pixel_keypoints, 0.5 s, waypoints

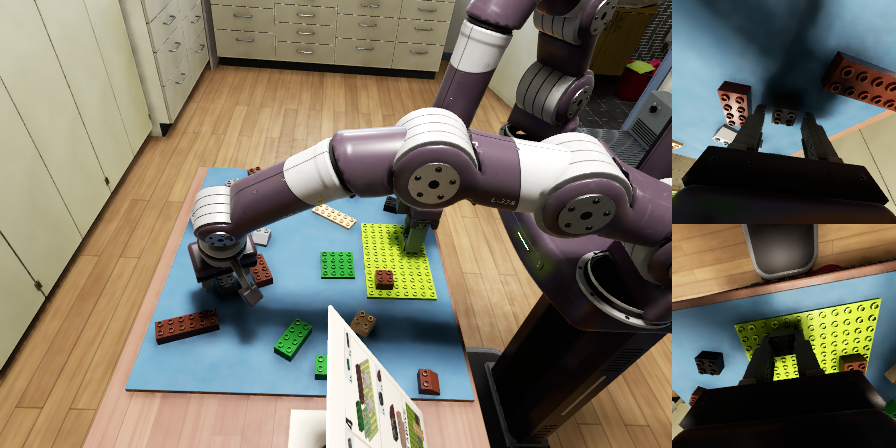R 152 30 822, -7 72 69, 2 69 -72, 30. L -196 94 726, -21 47 86, -90 26 -36, 51. Base. Camera 1495, 7 -72 -69

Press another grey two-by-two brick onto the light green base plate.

R586459510572516505575537514 L387538503377585511400574495 B500500500
